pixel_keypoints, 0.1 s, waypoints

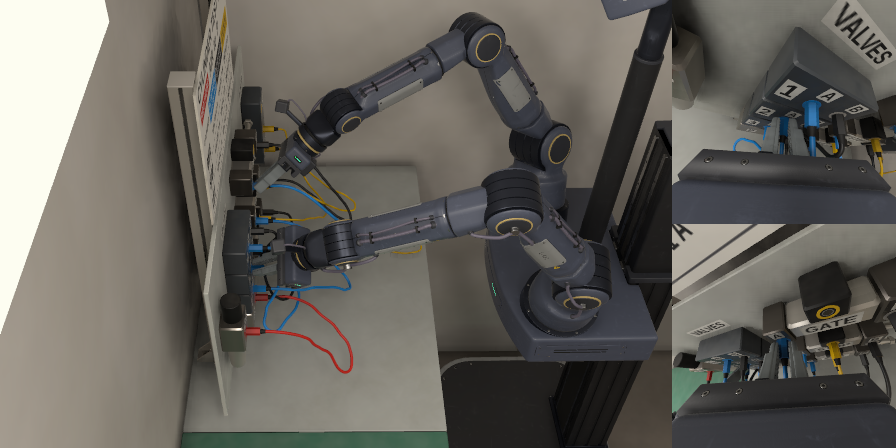R -151 -81 1680, -73 63 28, 0 -41 91, 13. L -149 84 1628, -73 23 65, -2 -95 31, 12. Base. Camera 1466, 0 -71 -71

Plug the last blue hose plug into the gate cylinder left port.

R462382500419442502421436495 L462545501419554498419569500 B500500500
